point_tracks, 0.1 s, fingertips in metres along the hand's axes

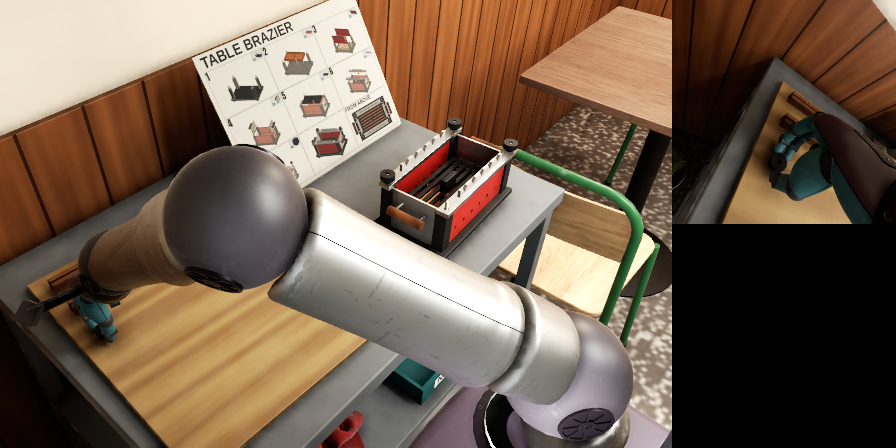R -344 151 911, 0 75 66, -66 -49 57, 21, tips 15 27 124, 24 64 125, 6 62 125, -10 40 66, -21 39 60. Base. Camera 738, 0 -76 -65
0: (79.8, 267.7, 0.832)
1: (108.2, 333.4, 0.900)
2: (96.1, 317.1, 0.923)
3 thumb: (0.015, 0.027, 0.124)
4 index: (0.024, 0.064, 0.125)
5 middle: (0.006, 0.062, 0.125)
6 ring: (-0.010, 0.040, 0.066)
7 little: (-0.021, 0.039, 0.060)
base: (0.000, 0.000, 0.000)

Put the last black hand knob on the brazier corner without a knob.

0: (79.9, 268.2, 0.833)
1: (108.1, 333.5, 0.900)
2: (96.3, 317.7, 0.923)
3 thumb: (0.015, 0.028, 0.124)
4 index: (0.023, 0.062, 0.125)
6 ring: (-0.010, 0.041, 0.066)
